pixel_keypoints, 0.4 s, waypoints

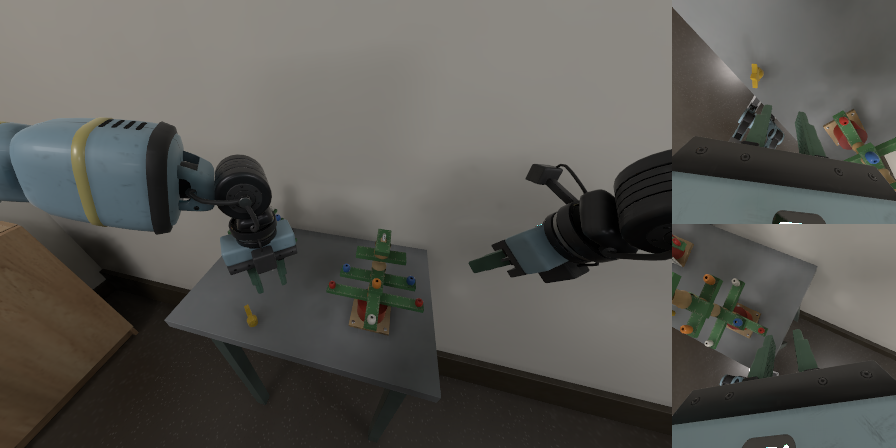R 252 65 377, -20 40 90, 92 -24 31, 26. L -127 112 436, 1 79 62, 90 -27 34, 34. Base. Head 0 38. Camera 1299, 0 -79 -62

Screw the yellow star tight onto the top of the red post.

R727519501 L394562591423609580397628572 B500500500
